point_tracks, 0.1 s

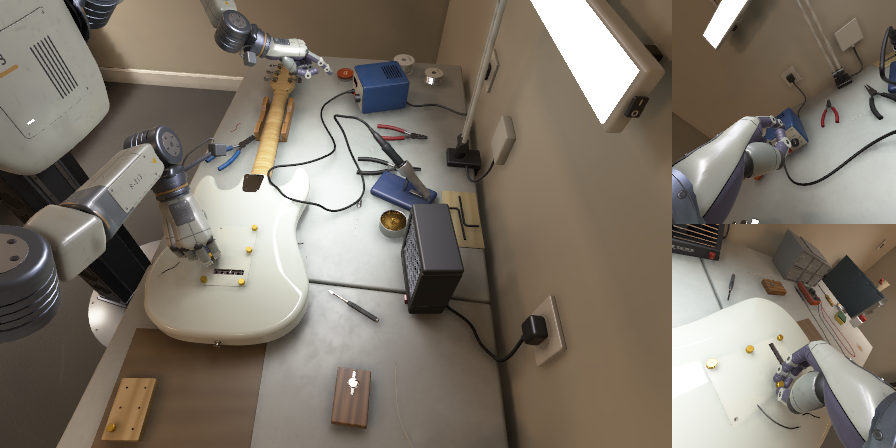R -252 57 761, 1 60 80, 46 71 -54, 1, tips 11 38 123, 24 54 125, 6 54 125, -10 40 60, -21 40 54. L -77 -390 1031, 37 49 79, -90 40 16, 0, tips 33 -78 94, 29 -110 121, 5 -40 64, -10 -37 59, -22 -37 54. Base. Camera 716, 0 -61 -79
0: (190.3, 214.5, 0.665)
1: (207.5, 247.8, 0.767)
2: (210.4, 255.6, 0.755)
3: (0.011, 0.038, 0.123)
4: (0.024, 0.054, 0.125)
5: (0.006, 0.054, 0.125)
6: (-0.010, 0.040, 0.060)
7: (-0.021, 0.040, 0.054)
10: (285.8, 40.4, 0.936)
11: (303.3, 80.7, 1.033)
12: (309.9, 77.3, 1.029)
13: (0.033, -0.078, 0.094)
14: (0.029, -0.110, 0.121)
15: (0.005, -0.040, 0.064)
16: (-0.010, -0.037, 0.059)
17: (-0.022, -0.037, 0.054)
base: (0.000, 0.000, 0.000)

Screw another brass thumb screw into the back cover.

0: (190.8, 213.8, 0.666)
1: (210.3, 247.5, 0.767)
2: (208.4, 255.9, 0.754)
3: (0.018, 0.048, 0.120)
4: (0.023, 0.051, 0.124)
5: (0.005, 0.048, 0.122)
6: (-0.010, 0.041, 0.057)
7: (-0.021, 0.040, 0.053)
10: (285.8, 40.4, 0.937)
11: (303.3, 80.8, 1.033)
12: (309.8, 77.4, 1.030)
13: (0.033, -0.078, 0.095)
14: (0.029, -0.111, 0.121)
